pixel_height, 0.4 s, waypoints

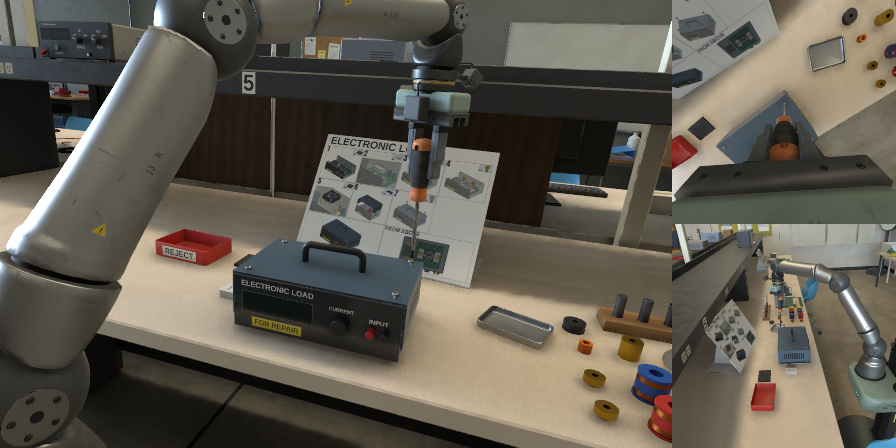R 149 123 708, 0 100 0, 64 0 -77, 31. Base. Camera 388, 2 30 95, 100 -6 0

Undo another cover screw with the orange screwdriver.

R422168265500609500490 B500500500
